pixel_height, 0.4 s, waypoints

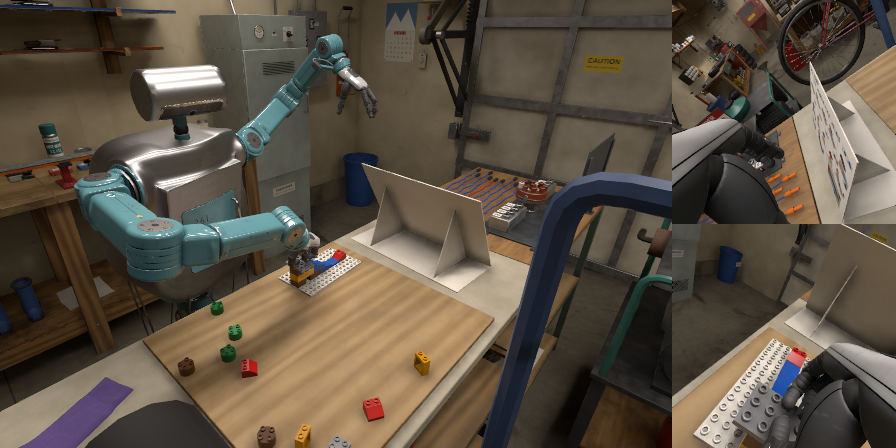R -93 577 901, -21 96 19, 65 -1 76, 3, tips 18 34 104, 19 60 106, 6 44 74. L 65 249 1311, 1 100 0, -88 1 47, 96, tips 15 12 123, 21 -106 124, 4 -106 125. Base. Camera 657, 0 45 89, 100 -1 0

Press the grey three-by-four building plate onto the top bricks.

R300266071499500501509t499494505i498508504m500500500 L355112407500500500500 B500500500
